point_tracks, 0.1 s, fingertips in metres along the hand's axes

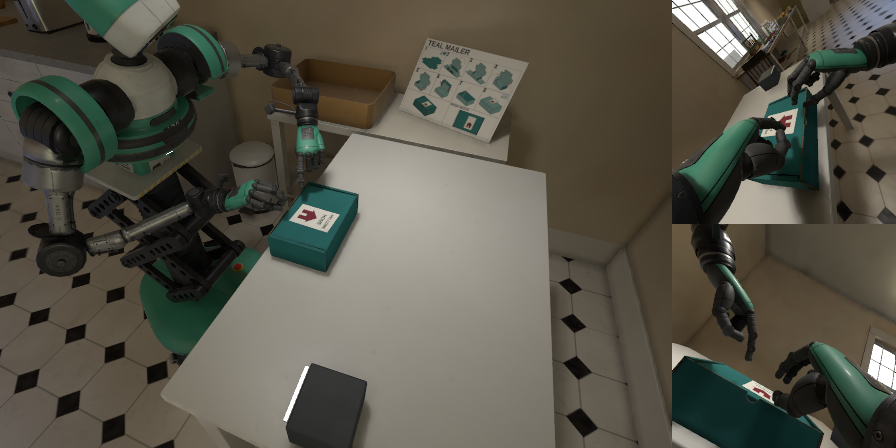R -150 -54 953, 89 38 25, 44 -57 -70, 16, tips 15 31 124, 24 63 125, 6 62 125, -10 40 66, -21 39 60. L -87 -142 1036, 2 81 58, -10 -58 81, 0, tips 33 -78 95, 29 -109 122, 5 -40 64, -10 -38 59, -22 -38 54. Base. Camera 1476, 1 -72 -69
0: (235.7, 184.2, 0.924)
1: (276.7, 206.7, 0.966)
2: (281.1, 198.5, 0.941)
3 thumb: (0.015, 0.031, 0.124)
4 index: (0.024, 0.063, 0.125)
5 middle: (0.006, 0.062, 0.125)
6 ring: (-0.010, 0.040, 0.066)
7 little: (-0.021, 0.039, 0.060)
10: (302.1, 134.4, 0.966)
11: (304.9, 172.4, 1.044)
12: (305.1, 175.7, 1.028)
13 thumb: (0.033, -0.078, 0.095)
14 index: (0.029, -0.109, 0.122)
15 middle: (0.005, -0.040, 0.064)
16 ring: (-0.010, -0.038, 0.059)
17 little: (-0.022, -0.038, 0.054)
base: (0.000, 0.000, 0.000)

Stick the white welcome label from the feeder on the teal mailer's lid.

0: (235.8, 184.4, 0.924)
1: (276.7, 206.9, 0.966)
2: (281.2, 198.7, 0.941)
3 thumb: (0.014, 0.031, 0.124)
6 ring: (-0.010, 0.040, 0.065)
10: (301.1, 123.0, 0.978)
11: (304.0, 161.4, 1.057)
12: (304.6, 164.4, 1.041)
13 thumb: (0.034, -0.078, 0.095)
